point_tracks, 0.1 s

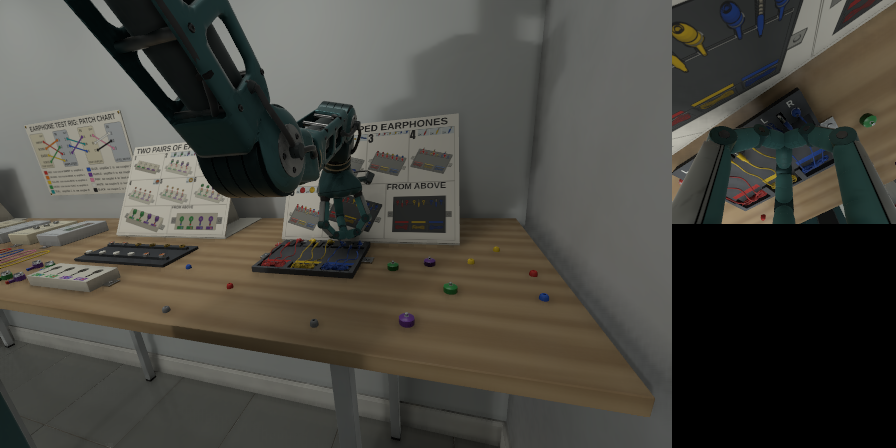R 22 31 649, 14 98 17, 14 15 -98, 0, tips 0 -7 137, 7 4 138, -7 4 137. Base. Camera 255, -10 -95 -30
0: (337.3, 182.0, 0.629)
1: (344.3, 236.5, 0.659)
2: (345.9, 238.3, 0.640)
3: (0.000, -0.007, 0.137)
4: (0.007, 0.004, 0.138)
5: (-0.007, 0.004, 0.137)
base: (0.000, 0.000, 0.000)

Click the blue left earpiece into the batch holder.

0: (340.8, 188.9, 0.639)
1: (348.7, 243.0, 0.662)
2: (350.2, 244.5, 0.642)
3: (0.000, -0.005, 0.135)
4: (0.002, 0.001, 0.134)
5: (-0.004, 0.002, 0.134)
